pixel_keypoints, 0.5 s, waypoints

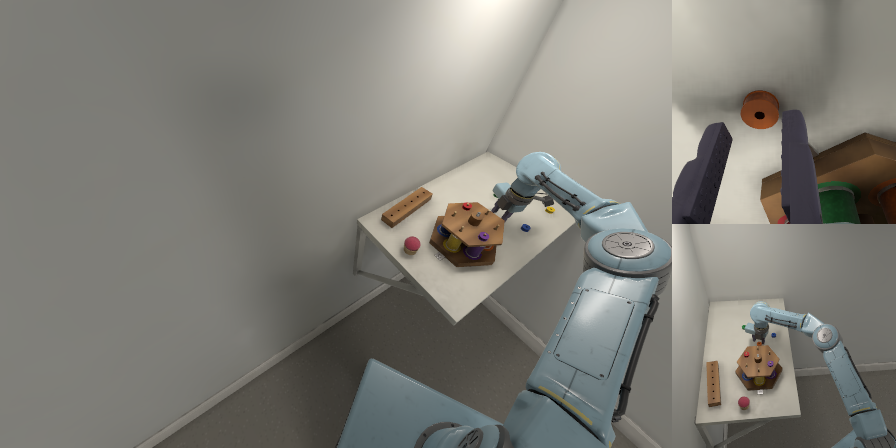R 539 -19 834, 0 65 76, 15 75 -64, 35. Base. Camera 656, 0 -65 -76

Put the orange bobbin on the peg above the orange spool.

R681455522656486520665503520 B500500500
